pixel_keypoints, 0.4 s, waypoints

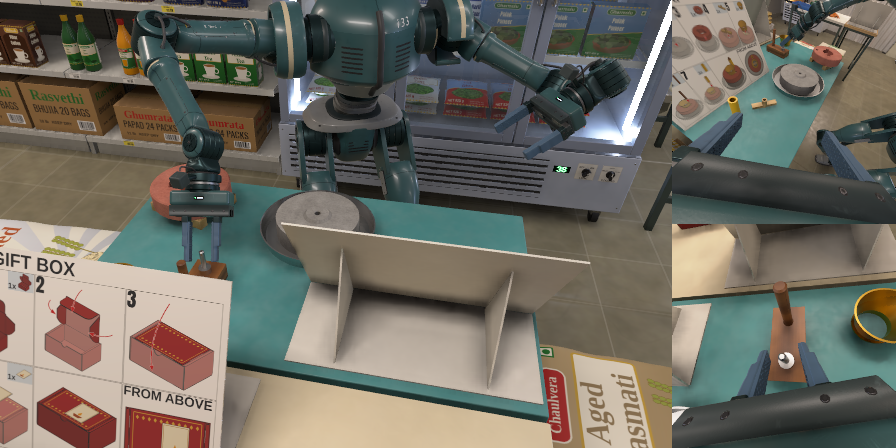R -253 59 969, -1 100 -3, -100 -1 0, 40. L 361 -172 1040, -83 54 15, -22 -57 79, 110. Base. Camera 722, 0 -79 -62

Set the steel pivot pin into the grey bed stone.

R367458501 L729321500 B500500500
